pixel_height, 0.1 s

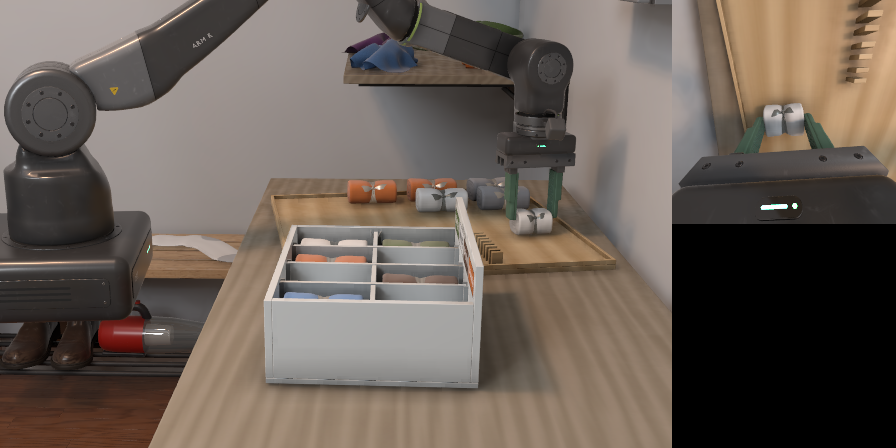R 305 374 1361, 0 100 0, -98 0 -17, 56. Base. Camera 419, 0 28 96, 100 0 0

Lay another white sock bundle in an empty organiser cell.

R532197066500500500484 B500500500
